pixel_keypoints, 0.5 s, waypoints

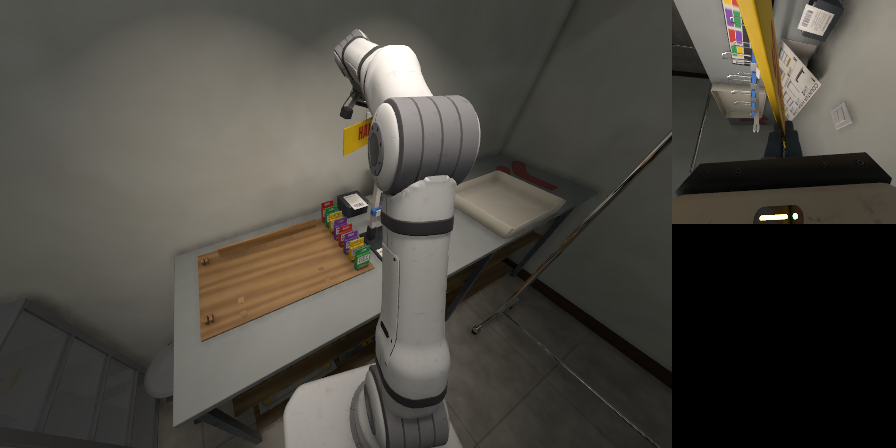R 142 -321 681, 46 20 86, -72 -48 50, 3. Base. Head -14 41. Camera 715, 0 -75 -66

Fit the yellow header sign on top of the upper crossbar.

R569280546584325527580324522 B500500500 E500500
